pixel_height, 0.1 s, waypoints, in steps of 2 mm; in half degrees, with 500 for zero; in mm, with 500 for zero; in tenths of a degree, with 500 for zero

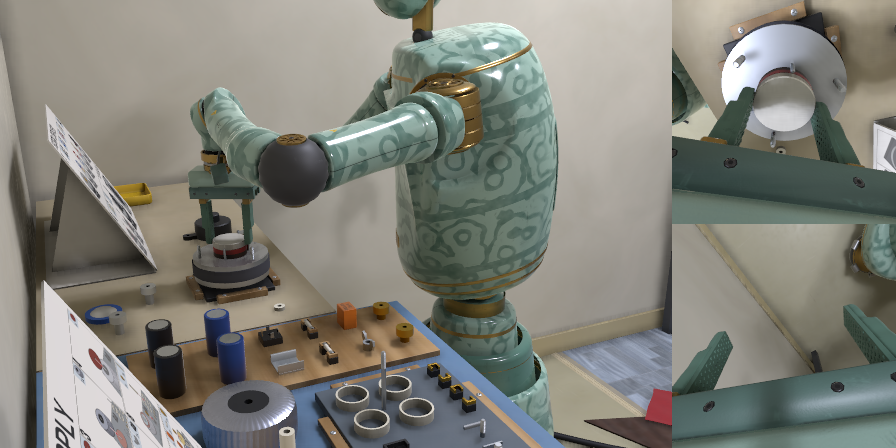R 232 576 1899, 2 100 1, 0 1 -100, 110. L -197 419 1179, 1 100 0, -99 1 14, 57. Base. Camera 1328, -1 32 95, 100 3 0

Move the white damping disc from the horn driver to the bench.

R427195376 L228232457500499501497 B500500500
